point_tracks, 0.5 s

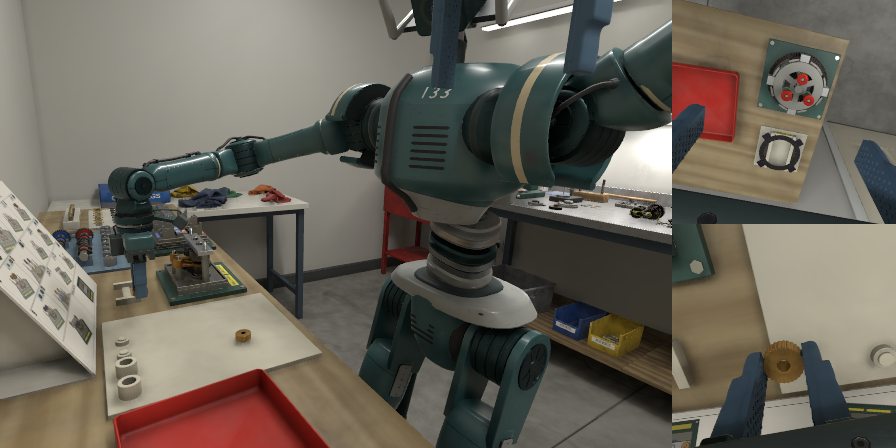R -390 128 785, -4 97 23, 56 21 -80, 27. L 128 -122 305, -3 97 23, 51 21 -83, 110. Base. Camera 379, 3 -97 -23
0: (134.3, 229.0, 0.758)
1: (137.0, 283.6, 0.803)
2: (140.7, 291.6, 0.766)
10: (521.4, -116.0, 0.278)
11: (587.8, 52.5, 0.251)
12: (438.6, 73.9, 0.359)
base: (0.000, 0.000, 0.000)

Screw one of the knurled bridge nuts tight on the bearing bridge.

0: (175.8, 191.4, 0.833)
1: (175.3, 245.4, 0.863)
2: (183.1, 246.5, 0.857)
10: (521.6, -116.0, 0.278)
11: (587.8, 52.3, 0.251)
12: (438.7, 73.8, 0.360)
